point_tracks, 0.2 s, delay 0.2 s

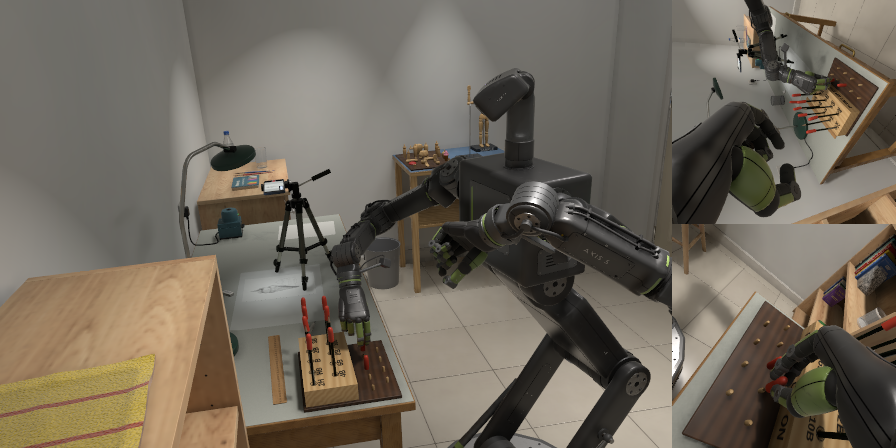R 69 299 1401, 8 93 36, 10 35 -93, 3, tips 15 39 124, 24 56 126, 6 57 125, -10 41 57, -22 41 52. L 184 99 955, -61 76 24, 4 33 -94, 10, tips 18 -29 106, 18 -64 108, 7 -44 74, -10 -40 66, -21 -39 60. Base. Camera 837, -8 -94 -34
0: (358.3, 297.4, 1.357)
1: (360.8, 335.5, 1.411)
2: (362.1, 340.3, 1.390)
3: (0.015, 0.039, 0.124)
4: (0.024, 0.056, 0.126)
5: (0.006, 0.057, 0.125)
6: (-0.010, 0.041, 0.057)
7: (-0.022, 0.041, 0.052)
10: (484.3, 228.0, 0.927)
11: (440.5, 282.6, 0.941)
12: (436.8, 275.5, 0.969)
13: (0.018, -0.029, 0.106)
14: (0.018, -0.064, 0.108)
15: (0.007, -0.044, 0.074)
16: (-0.010, -0.040, 0.066)
17: (-0.021, -0.039, 0.060)
base: (0.000, 0.000, 0.000)

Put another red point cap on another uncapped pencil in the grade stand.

0: (359.3, 277.1, 1.320)
1: (361.1, 318.1, 1.370)
2: (362.5, 322.1, 1.351)
3: (0.016, 0.053, 0.119)
4: (0.022, 0.048, 0.123)
5: (0.006, 0.050, 0.122)
7: (-0.022, 0.042, 0.051)
10: (484.3, 228.0, 0.927)
11: (440.5, 282.6, 0.941)
12: (436.8, 275.4, 0.969)
14: (0.018, -0.064, 0.107)
15: (0.006, -0.043, 0.074)
